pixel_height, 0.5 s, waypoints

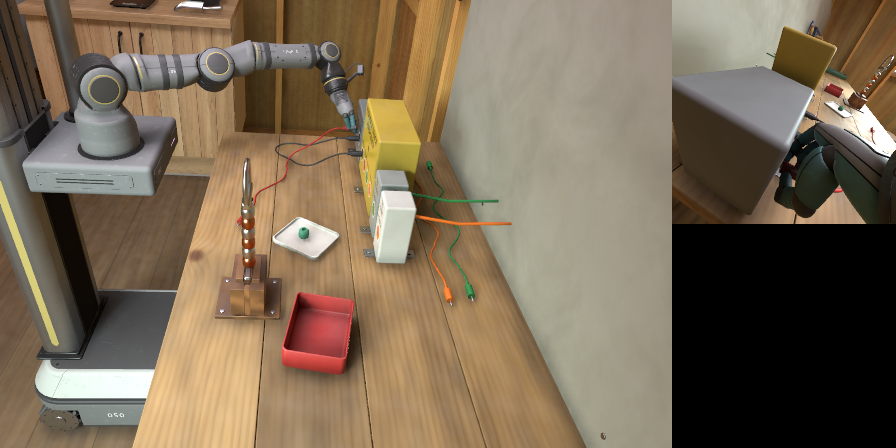R 103 598 1271, 40 92 1, 4 0 -100, 1, tips 7 29 88, 15 47 91, 6 38 52. Base. Camera 644, 5 58 81, 100 -8 0

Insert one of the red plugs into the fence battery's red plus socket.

R353131044500499500499t509511495i503487493m500500500 B500500500
